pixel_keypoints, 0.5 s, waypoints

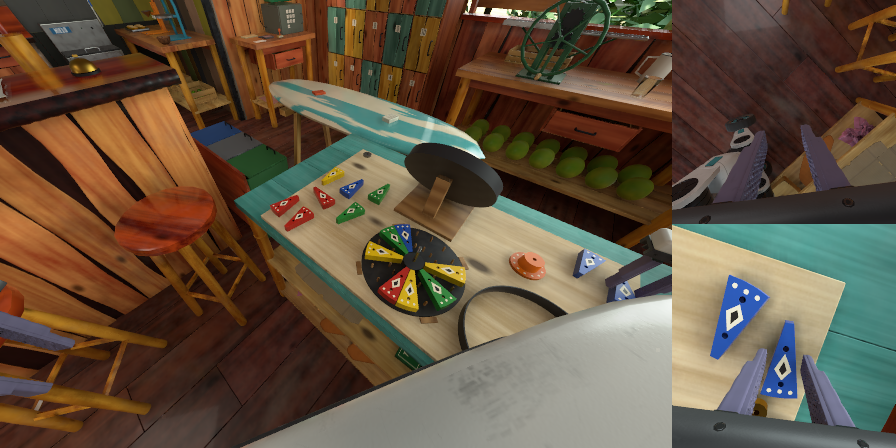R 710 155 546, 0 66 75, 84 41 -37, 45. L -413 201 320, 0 66 75, -19 -74 65, 45. Base. Head -18 49. Camera 556, 0 -66 -75

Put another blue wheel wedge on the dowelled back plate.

R844554498782589486794596512 L119675499 B500500500
